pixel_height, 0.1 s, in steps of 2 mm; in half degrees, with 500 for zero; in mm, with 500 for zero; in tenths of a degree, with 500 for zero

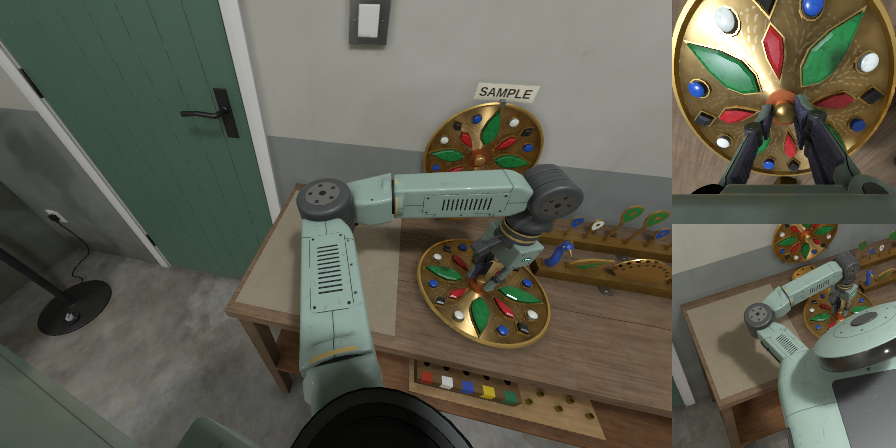R 341 495 330, 0 100 0, -24 0 97, 28. Base. Camera 1312, 0 70 72, 100 0 0

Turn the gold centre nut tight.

R483277409500506500515
